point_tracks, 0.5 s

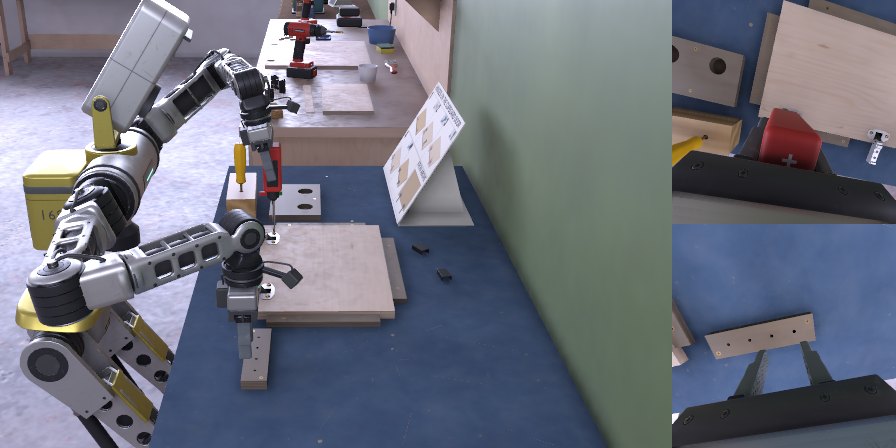R -154 204 1381, -1 92 39, 5 39 -92, 45. L -148 -119 1838, 21 89 40, 5 40 -92, 42. Base. Camera 1647, 1 -92 -40
0: (242.6, 279.5, 1.334)
1: (246.2, 332.1, 1.411)
2: (244.2, 352.2, 1.351)
10: (257.3, 121.0, 1.790)
11: (269.9, 175.3, 1.809)
12: (270.6, 166.1, 1.866)
base: (0.000, 0.000, 0.000)

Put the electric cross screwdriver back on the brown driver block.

0: (243.3, 279.3, 1.334)
1: (246.7, 332.0, 1.411)
2: (244.7, 352.0, 1.351)
10: (257.4, 113.6, 1.783)
11: (270.2, 167.3, 1.808)
12: (269.9, 159.8, 1.855)
